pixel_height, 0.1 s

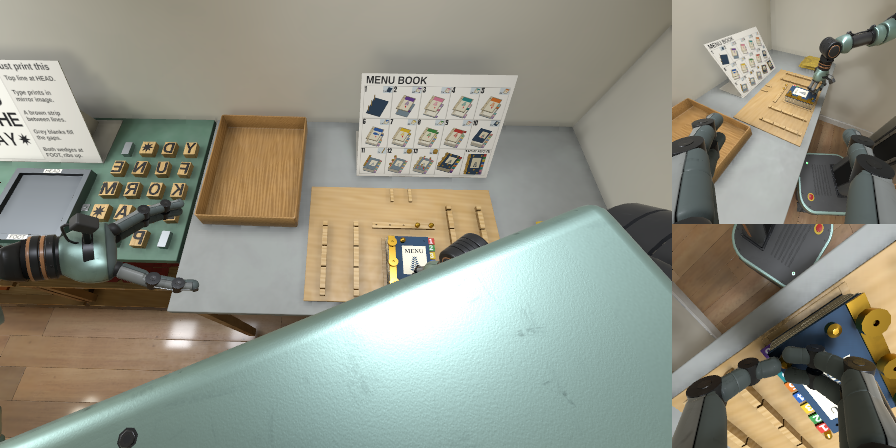R 237 756 190, 0 100 1, -83 -1 56, 1, tips 0 -11 130, 12 7 130, -12 7 131. L -256 461 190, 80 50 32, 37 0 -93, 126, tips 0 75 145, 12 -74 147, -12 -74 147. Base. Camera 816, 0 90 44, 100 0 0

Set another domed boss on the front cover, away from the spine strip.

R429287061500500500499t500504498i500497499m500497499 L179243355t500500500 B500500500
